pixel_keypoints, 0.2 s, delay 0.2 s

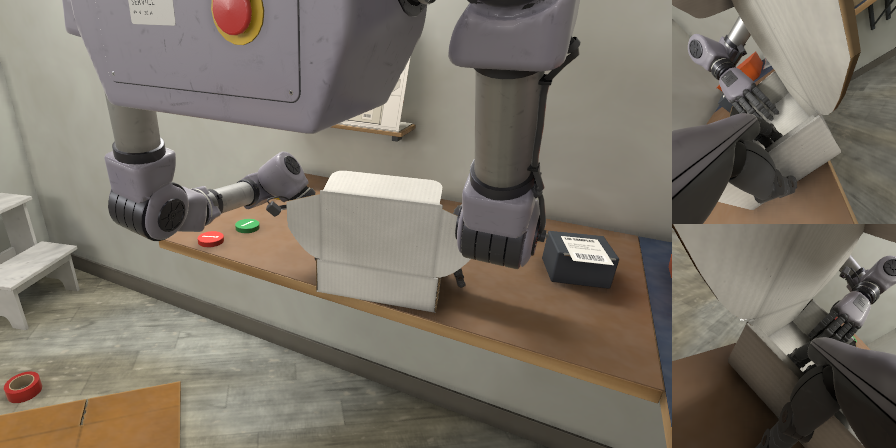R 201 120 963, 1 90 43, -100 -2 7, 96, tips 15 -12 123, 26 106 124, 5 107 125, -16 106 122, -39 99 105. L -13 87 1006, 2 91 41, -97 -9 24, 40, tips 15 -34 125, 24 -90 125, 5 -88 125, -14 -87 122, -37 -87 109. Base. Camera 1350, 2 -91 -42

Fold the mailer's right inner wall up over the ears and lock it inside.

R596514504621591501568592503t500500499i500500500m500500502r500500500l499503498 L491483500483558498502560502t500499499i499505500m500499500r500500499l501505500
